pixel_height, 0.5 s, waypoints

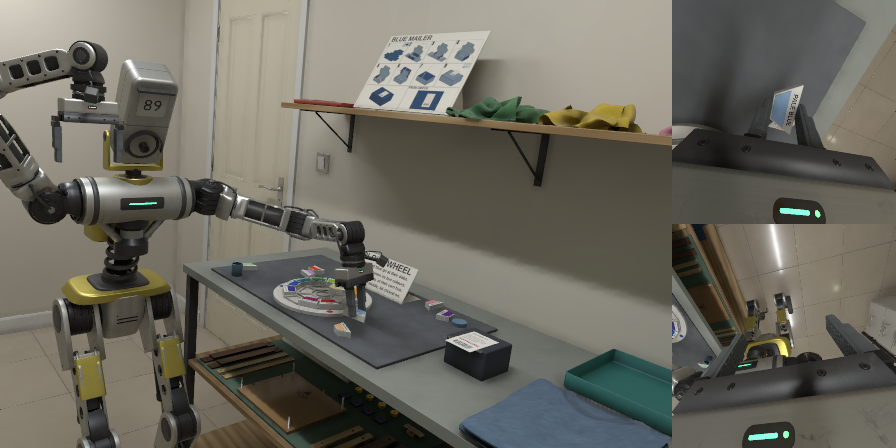R -525 147 1183, 0 100 0, -76 0 -65, 110. L 105 516 1377, 17 98 -13, -63 1 -77, 32. Base. Camera 598, 2 20 98, 100 -9 0

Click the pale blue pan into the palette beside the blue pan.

R088156450500500500500 L333291082501563501490 B500500500
